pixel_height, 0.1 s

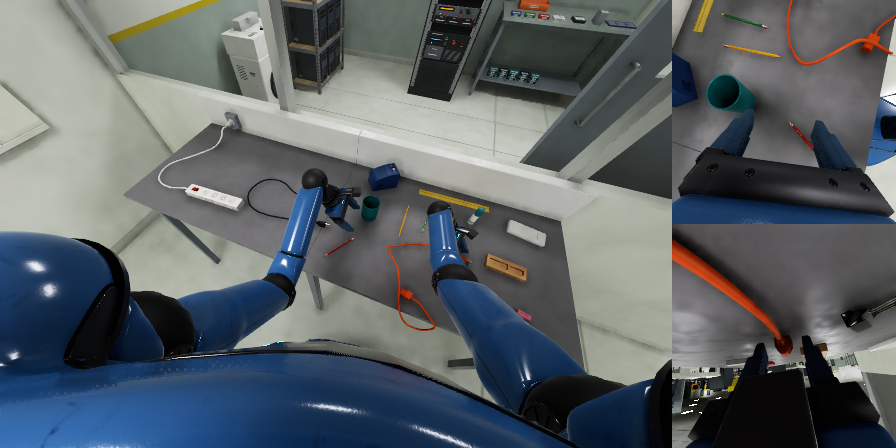R 482 787 372, 55 72 -42, 61 0 80, 51. L 59 659 462, 54 84 2, -27 20 -94, 80. Base. Camera 810, 0 83 55, 100 0 0

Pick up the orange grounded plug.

R460255020500500500500 L351217152
